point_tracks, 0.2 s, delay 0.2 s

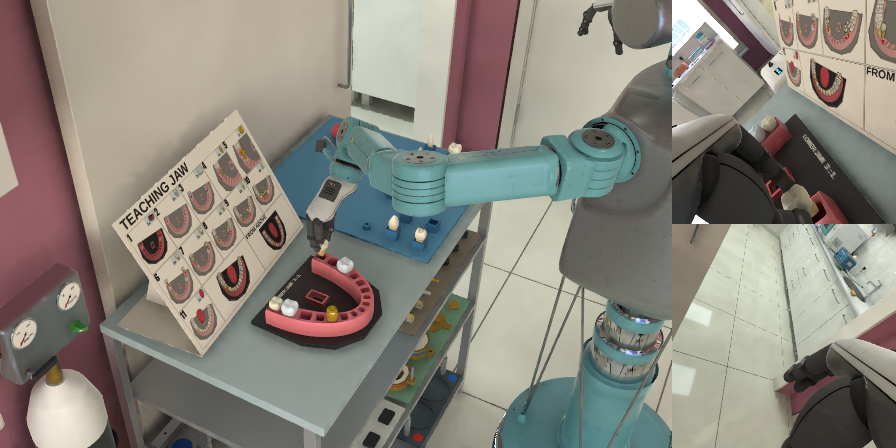R 628 -437 1927, -1 78 63, -52 -54 67, 96, tips 15 -12 123, 21 106 124, 4 106 125. L -29 35 1625, -3 79 61, 51 -51 69, 10, tips 15 -29 124, 15 -63 126, 7 -44 66. Base. Camera 1133, 1 -78 -63
0: (610.7, -9.5, 1.851)
1: (617.9, 48.7, 1.888)
2: (582.1, 29.7, 1.965)
3: (0.015, -0.012, 0.123)
4: (0.021, 0.106, 0.124)
5: (0.004, 0.106, 0.125)
10: (321.8, 191.4, 1.552)
11: (324.5, 236.3, 1.635)
12: (316.8, 244.3, 1.615)
13: (0.015, -0.029, 0.124)
14: (0.015, -0.063, 0.126)
15: (0.007, -0.044, 0.066)
base: (0.000, 0.000, 0.000)

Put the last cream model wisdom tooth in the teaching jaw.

0: (610.7, -9.4, 1.852)
1: (617.9, 48.7, 1.888)
2: (582.0, 29.8, 1.965)
10: (321.8, 201.2, 1.566)
11: (323.3, 246.6, 1.646)
12: (318.1, 251.9, 1.632)
13: (0.015, -0.037, 0.123)
14: (0.016, -0.055, 0.124)
